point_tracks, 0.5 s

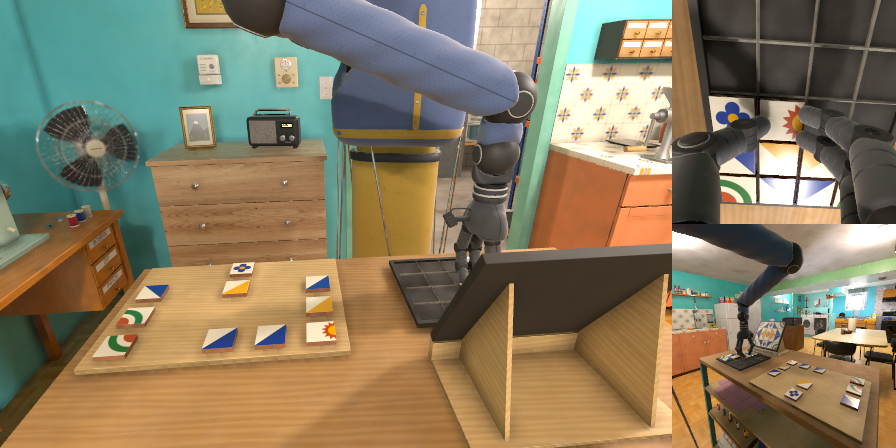R 293 116 751, 2 92 38, -8 -38 92, 29, tips 0 -27 176, 15 25 178, -15 25 178. Camera 1296, -2 -92 -39
0: (483.5, 225.8, 0.705)
1: (480.7, 285.1, 0.728)
2: (470.4, 272.8, 0.773)
3: (0.000, -0.027, 0.176)
4: (0.015, 0.025, 0.178)
5: (-0.015, 0.025, 0.178)

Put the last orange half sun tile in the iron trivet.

0: (483.0, 222.4, 0.701)
1: (481.1, 283.0, 0.722)
2: (469.2, 269.0, 0.773)
3: (0.000, -0.030, 0.177)
4: (0.015, 0.029, 0.178)
5: (-0.015, 0.029, 0.178)
